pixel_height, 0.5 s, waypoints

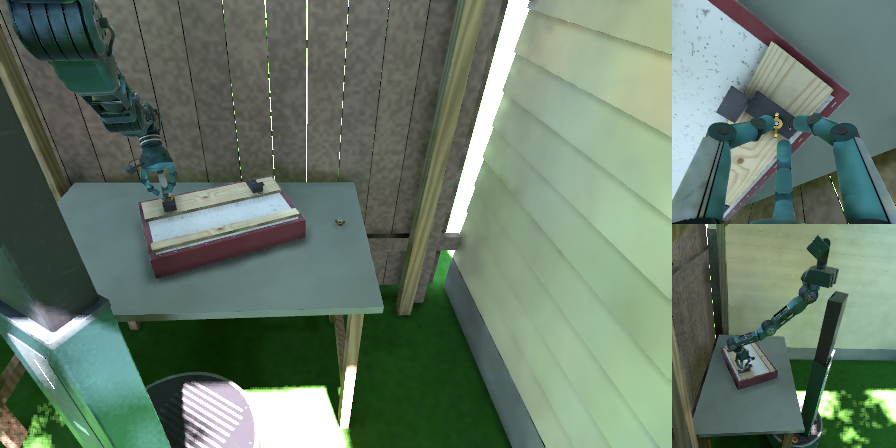R -525 690 1079, 0 100 -1, -54 1 84, 27, tips 0 -22 153, 19 11 152, -19 11 152. Base. Camera 819, 3 59 81, 100 -5 0

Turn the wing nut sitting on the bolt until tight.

R164196111502506501501t500500500i500500500m499500500 B500500500
